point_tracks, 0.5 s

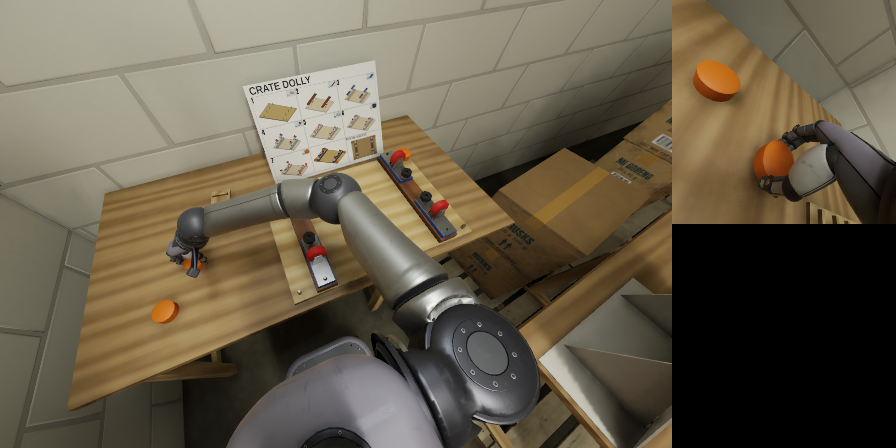R -379 99 608, 0 54 84, -100 -7 5, 42, tips 13 14 104, 20 68 105, 5 68 105, -8 34 50. Base. Head -23 57. Camera 593, 0 -54 -84
0: (165.4, 238.5, 0.507)
1: (204.8, 260.9, 0.607)
2: (182.5, 259.1, 0.610)
3: (0.013, 0.014, 0.104)
4: (0.020, 0.068, 0.105)
5: (0.005, 0.068, 0.105)
6: (-0.008, 0.034, 0.050)
base: (0.000, 0.000, 0.000)
head: (-0.398, 0.999)

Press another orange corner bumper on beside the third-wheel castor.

0: (198.4, 240.3, 0.454)
1: (232.8, 259.4, 0.561)
2: (213.2, 267.6, 0.549)
3: (0.016, 0.048, 0.093)
4: (0.018, 0.050, 0.102)
5: (0.005, 0.048, 0.099)
6: (-0.008, 0.034, 0.048)
